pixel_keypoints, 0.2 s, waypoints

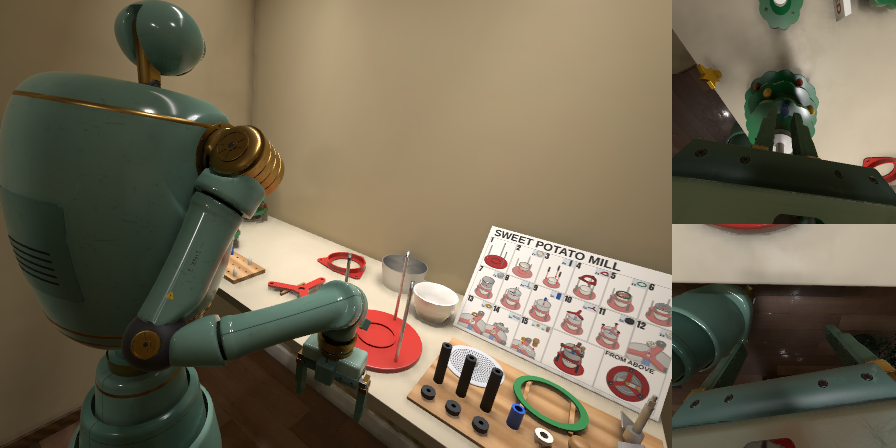R -14 334 611, -11 94 32, 90 23 -37, 110. L -455 -112 1200, -11 94 31, 96 2 29, 21. Base. Camera 508, 11 -94 -32

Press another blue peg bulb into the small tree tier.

R499682500 L374396485381445485369445486 B500500500
